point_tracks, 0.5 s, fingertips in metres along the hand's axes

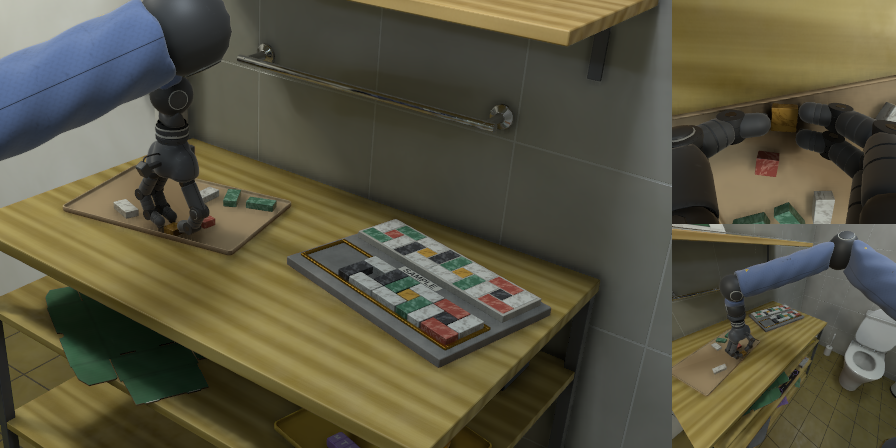R -308 5 1705, -6 89 44, -78 -32 53, 26, tips 0 -25 159, 15 24 161, -15 24 161. Base. Camera 793, 5 -90 -44
0: (172.0, 167.4, 1.652)
1: (181.7, 229.3, 1.692)
2: (165.0, 221.6, 1.717)
3 thumb: (0.000, -0.025, 0.159)
4 index: (0.015, 0.024, 0.161)
5 middle: (-0.015, 0.024, 0.161)
base: (0.000, 0.000, 0.000)

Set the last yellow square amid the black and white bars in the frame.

0: (172.0, 167.4, 1.652)
1: (177.8, 227.5, 1.698)
2: (168.8, 223.4, 1.712)
3 thumb: (0.000, -0.020, 0.157)
4 index: (0.015, 0.018, 0.159)
5 middle: (-0.015, 0.018, 0.159)
